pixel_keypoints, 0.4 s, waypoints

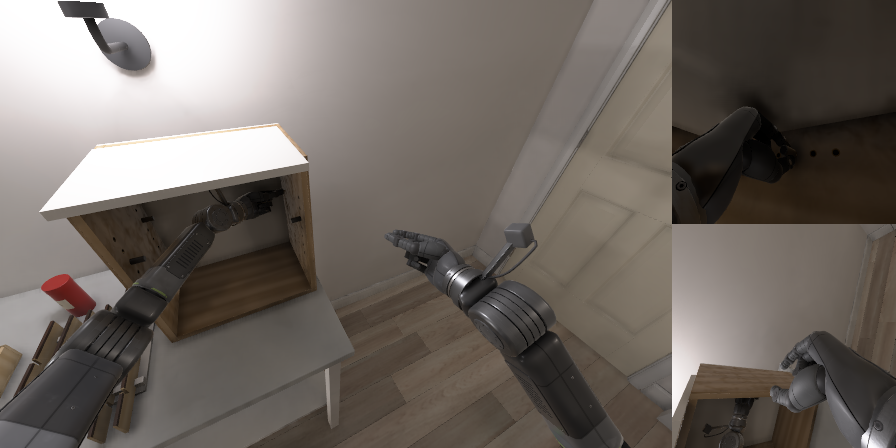R 118 23 485, -82 -35 44, 51 -13 85, 15, tips 15 25 124, 15 69 125, 6 43 74, -10 41 66, -21 39 59. L -176 -97 759, 88 -29 37, 43 16 -89, 0, tips 15 -36 124, 16 -57 125, 7 -45 63, -10 -43 56, -22 -42 51. Base. Head 0 38. Camera 641, 0 -79 -62

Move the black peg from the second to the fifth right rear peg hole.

R622554500556518495562513505t500501500i500500500m500500500r500500499l500500499 L409465503448450508448450497t505466483i507535480m500500500r500501501l500500500 B500500500
